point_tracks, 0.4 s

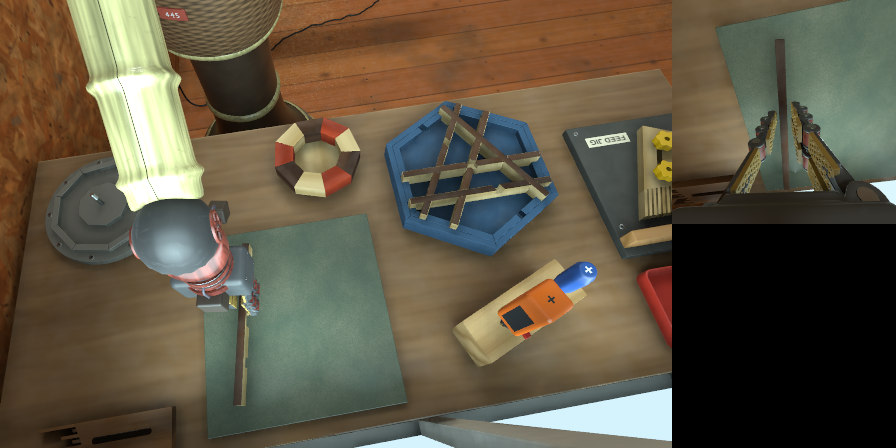R -153 123 662, 2 41 91, 100 -5 0, 22. Camera 702, -2 -41 -91
0: (219.9, 277.8, 0.553)
1: (227.4, 299.5, 0.662)
2: (253.4, 298.2, 0.662)

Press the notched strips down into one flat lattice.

0: (219.5, 277.8, 0.553)
1: (233.9, 299.3, 0.663)
2: (246.3, 298.7, 0.663)
